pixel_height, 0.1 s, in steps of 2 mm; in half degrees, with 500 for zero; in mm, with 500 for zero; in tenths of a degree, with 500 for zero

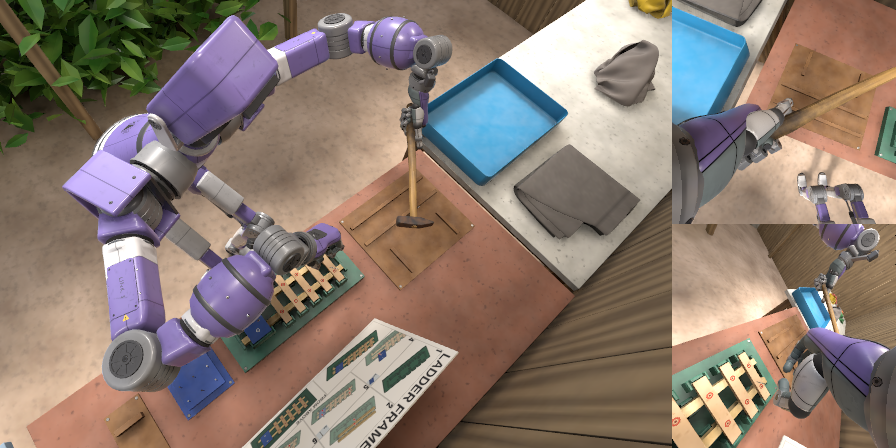R 40 838 307, 25 95 -19, 53 3 85, 4, tips 18 33 106, 18 61 108, 6 43 74, -10 40 66. L 214 819 656, -69 67 -28, -72 -68 14, 0, tips 64 -97 78, 22 -39 64, 5 -41 52, -12 -40 46. Base. Camera 1770, 7 90 42, 100 -8 0

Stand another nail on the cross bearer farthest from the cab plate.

R328258459507499509501t500499500i500500500m500500501r500500500 L392132476498500500500t500501501i500500495m500496500r500498500 B500500500
